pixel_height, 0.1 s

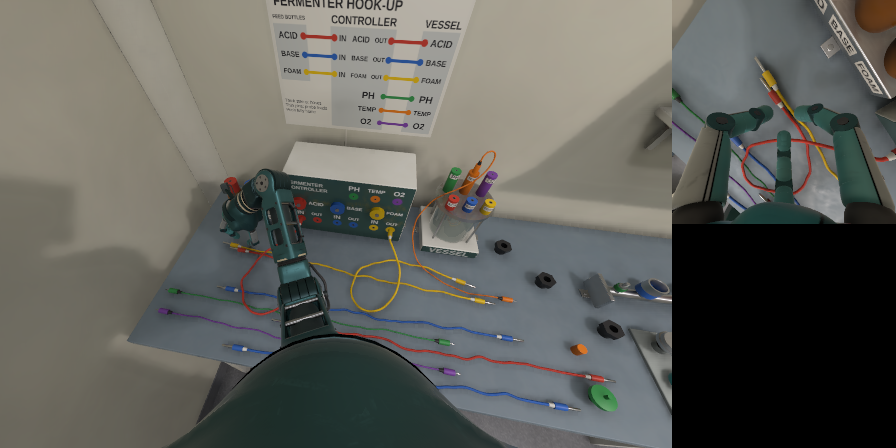R -264 608 433, -23 97 10, 96 21 19, 30, tips 0 -24 153, 20 12 152, -20 12 152. Base. Camera 695, 0 79 61, 100 0 0

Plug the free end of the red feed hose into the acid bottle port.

R241237075496490487499i500500500m500500500 B500500500
